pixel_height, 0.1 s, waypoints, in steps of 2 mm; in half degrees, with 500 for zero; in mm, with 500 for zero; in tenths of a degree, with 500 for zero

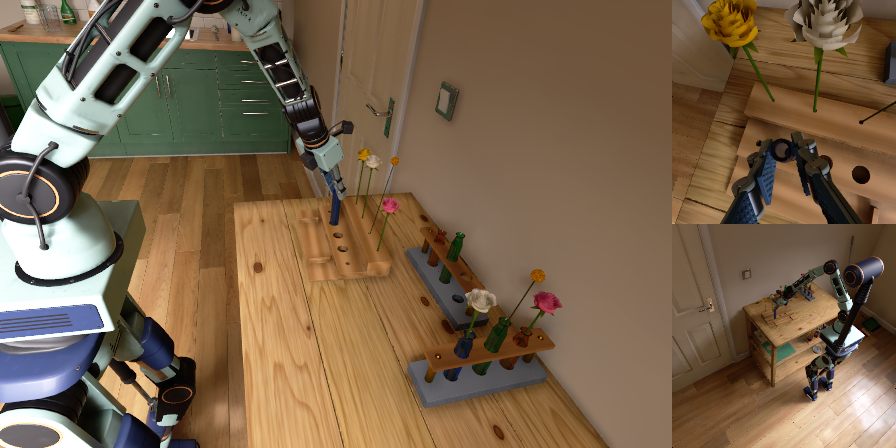R 48 507 864, 34 89 30, 67 -1 -74, 21. Base. Camera 1491, 5 58 81, 100 -9 0

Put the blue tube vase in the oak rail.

R336187496500501500495 B500500500
